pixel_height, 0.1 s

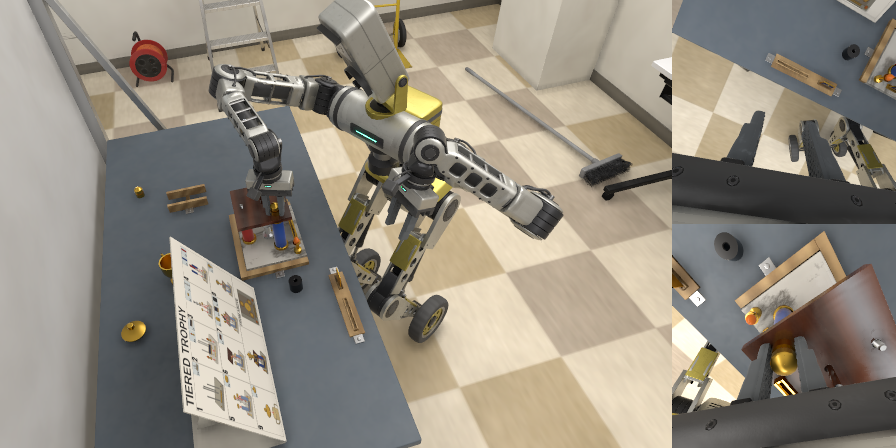R -195 942 936, 0 100 -1, -100 0 10, 24. L 104 813 747, -26 95 -14, -48 0 88, 42. Base. Camera 1106, -3 73 68, 100 4 0

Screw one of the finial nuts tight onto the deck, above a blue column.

R274209164501555500476 L396226293 B500500500
